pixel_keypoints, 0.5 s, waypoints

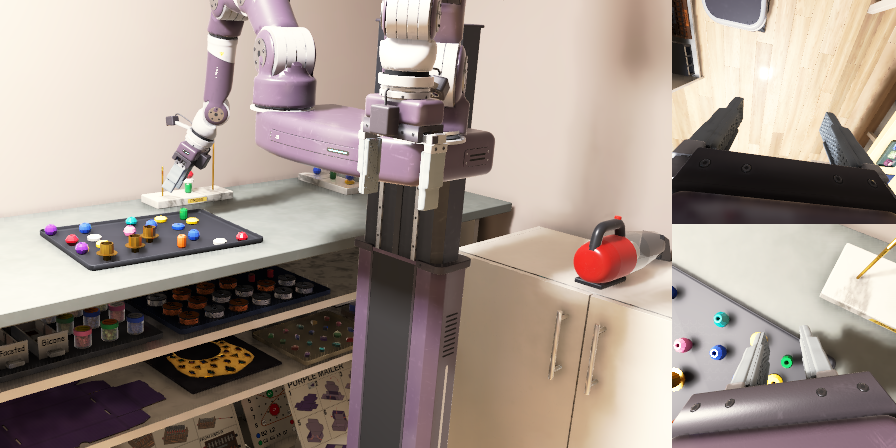R -407 -100 1960, -54 78 32, 20 -25 95, 39. L 80 -42 1023, -5 96 26, 69 23 -69, 94. Base. Camera 534, 5 -96 -26

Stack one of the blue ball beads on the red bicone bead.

R342415452314481441316472443 L567313500593464500529438500 B500500500
